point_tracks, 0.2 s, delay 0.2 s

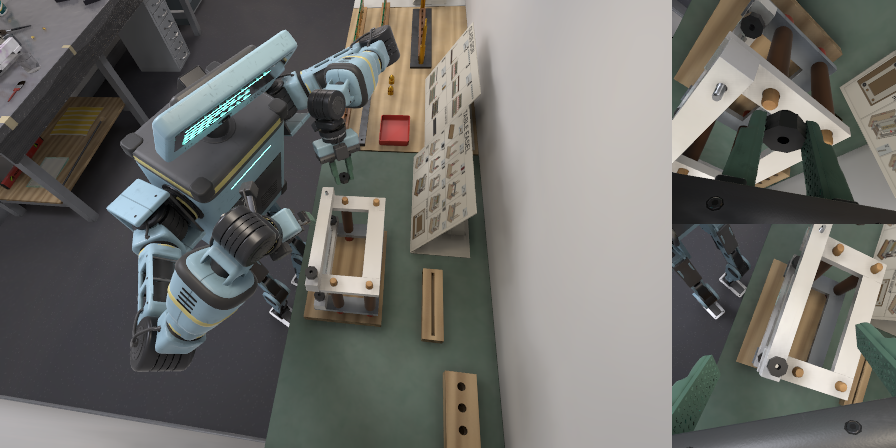R -102 23 740, 17 3 99, 83 -54 -13, 110. L 22 -130 982, 21 75 63, 92 -37 13, 29. Base. Camera 1084, -9 -52 -85
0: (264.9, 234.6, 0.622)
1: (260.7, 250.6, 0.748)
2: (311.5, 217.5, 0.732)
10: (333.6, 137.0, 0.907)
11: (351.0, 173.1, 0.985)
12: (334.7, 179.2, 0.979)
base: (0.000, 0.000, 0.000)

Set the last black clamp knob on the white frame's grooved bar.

0: (264.2, 233.8, 0.620)
1: (260.4, 250.1, 0.747)
2: (311.1, 216.8, 0.730)
10: (323.4, 138.4, 0.887)
11: (330.5, 179.5, 0.961)
12: (323.2, 179.4, 0.963)
